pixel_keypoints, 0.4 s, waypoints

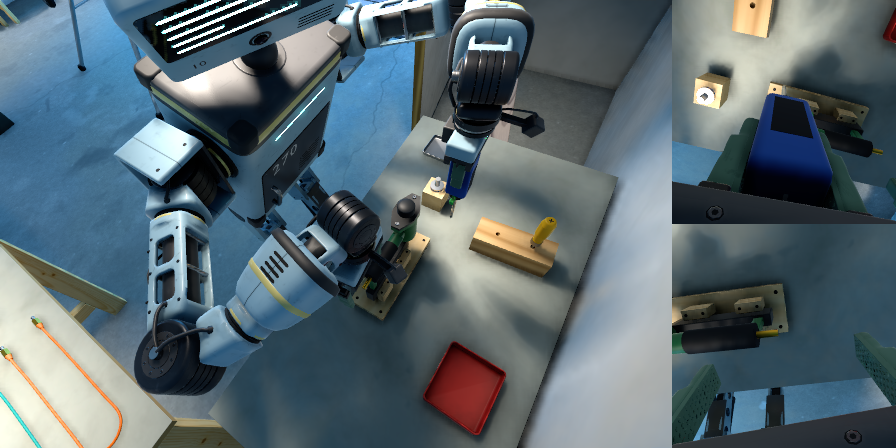R 52 101 682, 17 51 85, -47 80 -38, 110. L 240 -99 661, 15 51 85, -52 77 -37, 42. Base. Camera 1673, -15 -51 -85

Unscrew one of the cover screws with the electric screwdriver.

R517537498539535499510620500 L584335438575427449586396446 B500500500
